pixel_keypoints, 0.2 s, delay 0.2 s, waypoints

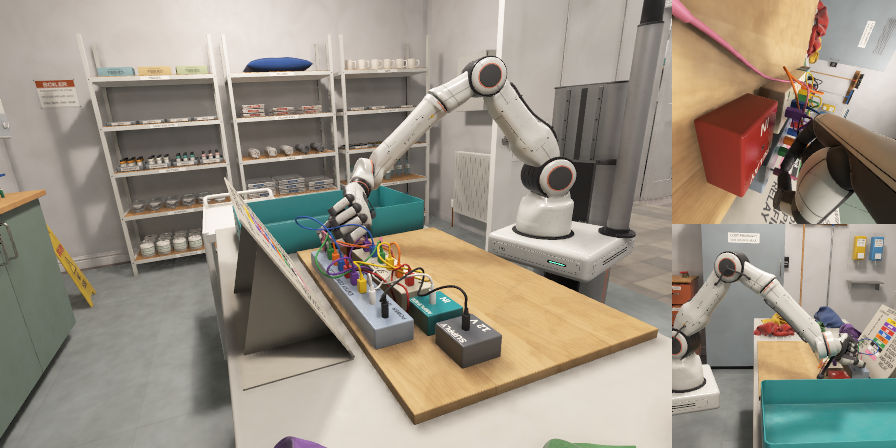R -34 51 910, -77 59 -24, 45 24 -86, 0, tips 22 56 155, 26 80 158, 9 64 88, -15 61 79, -32 59 72. Base. Camera 388, -6 -96 -29

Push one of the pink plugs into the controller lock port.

R522494505485533510489537503t506524486i506476485m500500500r500500500l501500500 B501499500
